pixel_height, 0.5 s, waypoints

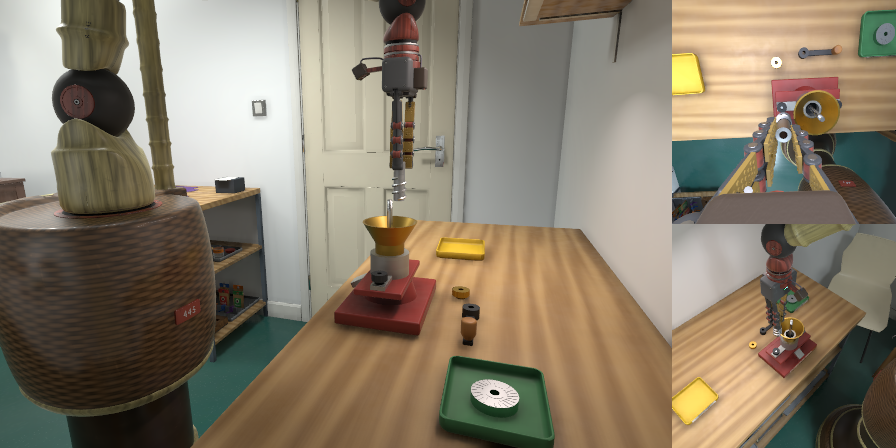R 121 68 811, -1 100 -1, -35 -1 -94, 19. Base. Camera 346, -1 23 97, 100 3 0

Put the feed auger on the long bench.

R407219137501500499490 B500500500
